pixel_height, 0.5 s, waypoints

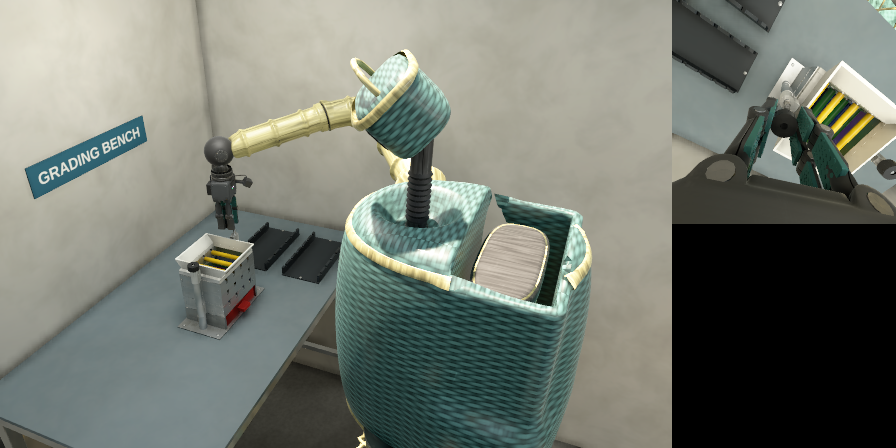R -342 831 1476, 0 100 0, -10 0 -99, 29. Base. Camera 1084, 0 50 87, 100 1 0

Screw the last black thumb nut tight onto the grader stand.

R232222247500500500495 B500500500
